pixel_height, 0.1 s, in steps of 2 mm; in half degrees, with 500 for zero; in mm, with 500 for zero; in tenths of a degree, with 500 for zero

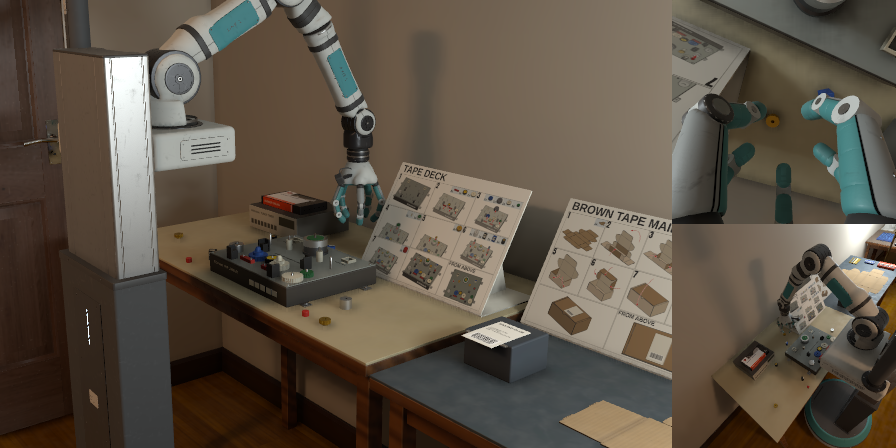R 59 567 2163, 0 100 -1, -10 0 99, 68, tips 0 -42 147, 40 -13 147, 25 34 147, -25 34 146, -40 -13 147. Base. Camera 1484, 0 26 96, 100 0 0

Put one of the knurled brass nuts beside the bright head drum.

R363216456501503500501t500500500i500500500m500500500r500500500l500500500
